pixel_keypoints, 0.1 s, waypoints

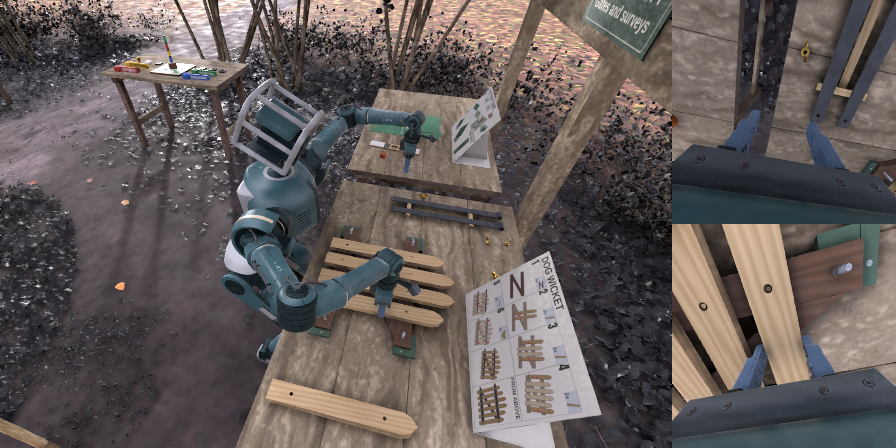R 147 256 1022, 1 74 68, -25 66 -71, 49. L 312 -258 1434, -2 73 68, -25 65 -71, 64. Base. Camera 922, 2 -73 -68

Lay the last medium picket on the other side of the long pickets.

R549585500547603505544637495 L574374499568419499570404499 B500500500
